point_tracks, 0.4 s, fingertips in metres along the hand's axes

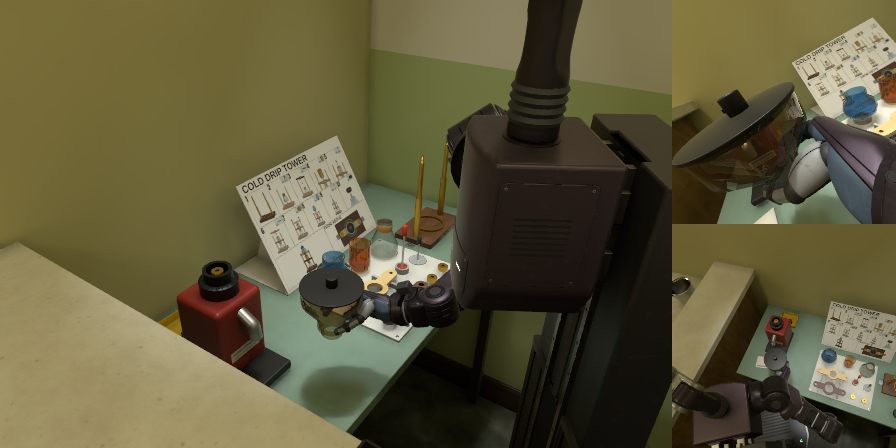R -5 182 1057, -86 49 -13, -38 -45 81, 49, tips 12 9 105, 20 70 105, 6 71 105, -8 36 47, -18 35 43. Base. Camera 860, 0 -87 -50
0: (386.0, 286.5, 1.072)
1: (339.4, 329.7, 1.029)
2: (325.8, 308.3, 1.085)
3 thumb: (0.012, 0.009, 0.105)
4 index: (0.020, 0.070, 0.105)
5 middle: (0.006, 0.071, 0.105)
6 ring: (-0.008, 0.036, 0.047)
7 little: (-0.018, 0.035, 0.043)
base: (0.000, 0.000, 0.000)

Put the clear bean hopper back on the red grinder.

0: (334.4, 242.7, 1.071)
1: (290.7, 286.6, 1.020)
2: (277.3, 272.5, 1.061)
3 thumb: (0.017, 0.040, 0.098)
4 index: (0.019, 0.054, 0.103)
5 middle: (0.005, 0.055, 0.102)
6 ring: (-0.009, 0.036, 0.047)
7 little: (-0.018, 0.034, 0.044)
